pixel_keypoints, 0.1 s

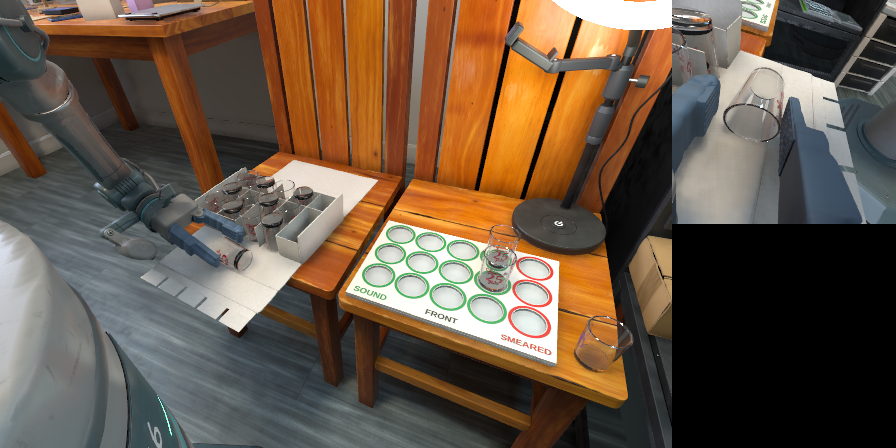R -228 63 669, 81 55 -18, -52 56 -65, 59. Base. Camera 901, -7 -78 -62

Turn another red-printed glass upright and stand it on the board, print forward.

R333496504394529504363568504 B500500500
